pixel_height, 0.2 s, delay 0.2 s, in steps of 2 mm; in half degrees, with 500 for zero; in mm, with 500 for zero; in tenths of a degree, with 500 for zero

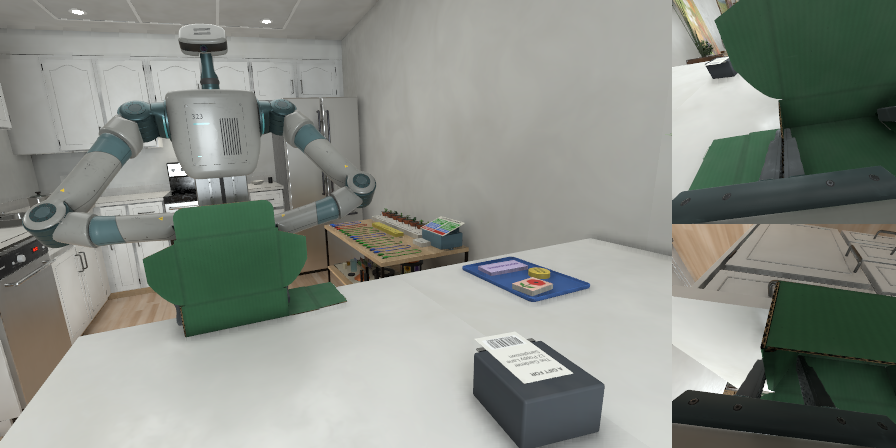R -351 362 730, 22 70 -68, 95 0 31, 46. L -154 365 814, 28 49 -82, -95 0 -32, 2. Base. Camera 1325, -1 22 98, 100 6 0

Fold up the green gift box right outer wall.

R186317481500500501460 L283297479501501501498 B500500500
